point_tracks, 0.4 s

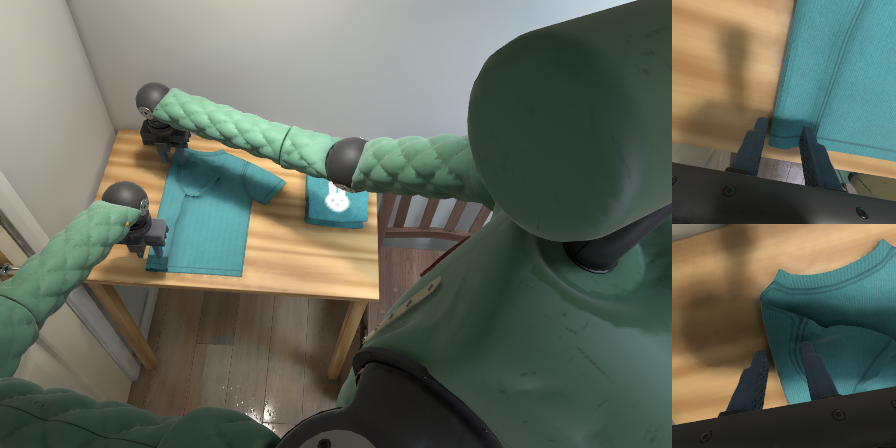R -437 -176 1366, -7 53 84, 100 7 4, 34. L -443 68 1209, -7 54 84, 100 5 5, 34. Base. Camera 1139, 11 -53 -84
0: (162.8, 126.6, 1.264)
1: (162.4, 156.7, 1.364)
2: (182.5, 158.2, 1.367)
10: (135.9, 224.7, 1.108)
11: (160.5, 252.2, 1.210)
12: (137.6, 251.1, 1.208)
base: (0.000, 0.000, 0.000)

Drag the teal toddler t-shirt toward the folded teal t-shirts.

0: (160.5, 128.9, 1.276)
1: (162.2, 159.3, 1.376)
2: (182.1, 160.0, 1.377)
10: (132.7, 227.7, 1.118)
11: (159.6, 254.5, 1.219)
12: (137.2, 253.9, 1.219)
